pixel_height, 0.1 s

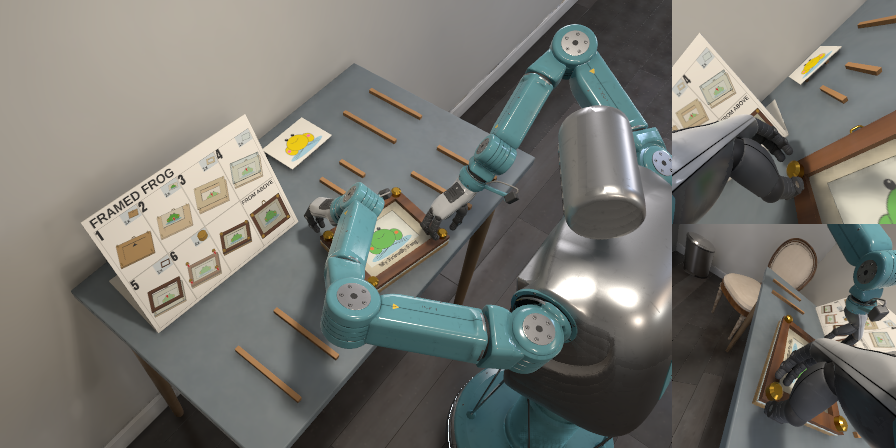R 241 1178 863, 1 100 1, -92 1 -39, 33, tips 15 22 124, 24 71 125, 6 71 125. L -29 1176 858, 0 100 0, 79 0 -61, 34, tips 15 -22 124, 24 -71 125, 7 -72 126. Base. Camera 1234, -1 80 60, 100 1 0

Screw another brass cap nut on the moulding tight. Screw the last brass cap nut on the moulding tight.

R442228056499471500500t499500500i500500500m500500500 L327230057500470500499t500500500i500500500m500500500 B500500500
